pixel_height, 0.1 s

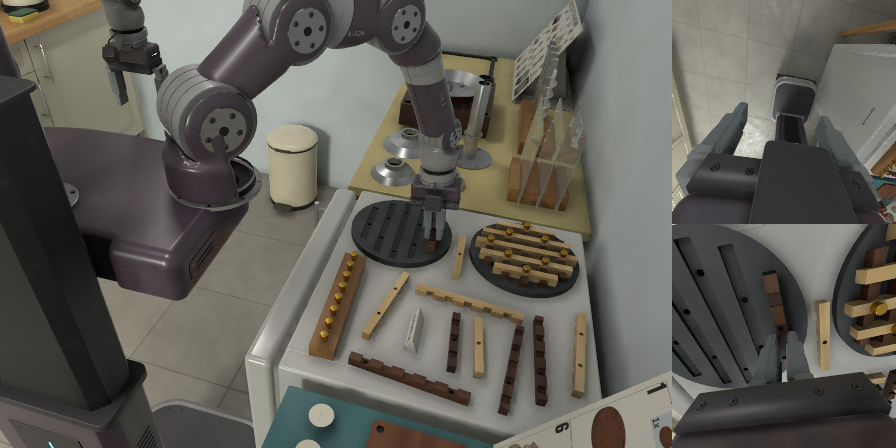R 226 661 823, 9 99 -7, 95 -11 -29, 13. L -395 472 1006, 0 100 0, 96 0 -27, 94. Base. Camera 704, 2 62 79, 100 -3 0

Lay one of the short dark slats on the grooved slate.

R432231040500500500487 L143101232500500500500 B500500500
